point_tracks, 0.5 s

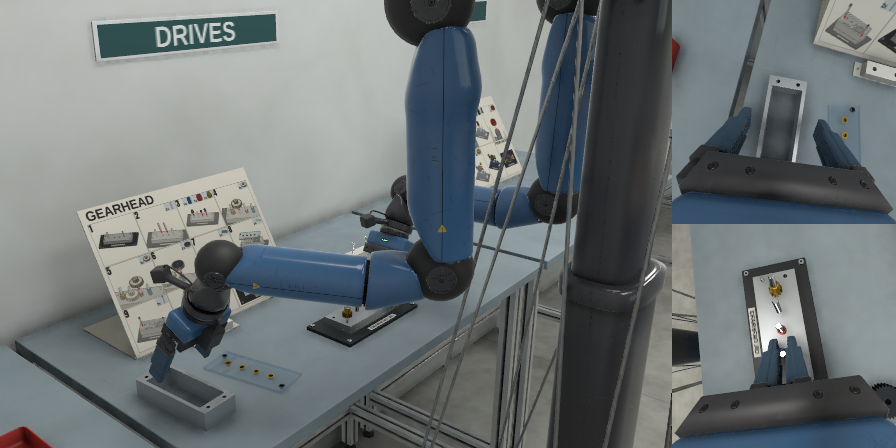R 83 142 1484, -32 94 -7, -76 -21 62, 12. L -255 224 1155, -38 73 57, 60 -27 75, 88. Base. Camera 677, -1 -94 -33
0: (392.0, 236.6, 1.493)
1: (380.1, 292.1, 1.474)
2: (368.2, 288.1, 1.494)
10: (200.3, 310.5, 1.087)
11: (204.6, 345.4, 1.196)
12: (154.5, 372.4, 1.115)
base: (0.000, 0.000, 0.000)

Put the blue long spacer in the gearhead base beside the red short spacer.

0: (391.6, 236.9, 1.493)
1: (382.2, 293.2, 1.471)
2: (366.1, 287.8, 1.498)
10: (200.1, 310.5, 1.088)
11: (204.5, 345.4, 1.196)
12: (154.4, 372.4, 1.115)
